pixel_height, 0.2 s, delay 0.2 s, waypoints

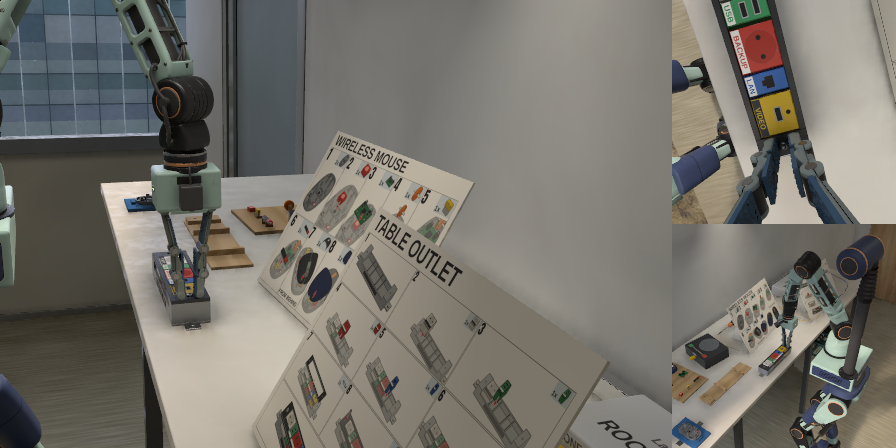R -212 438 1179, 1 100 0, 94 -1 33, 14. Base. Camera 502, 1 27 96, 100 -3 0

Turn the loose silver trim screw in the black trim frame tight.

R188282064499396500500 B500501500
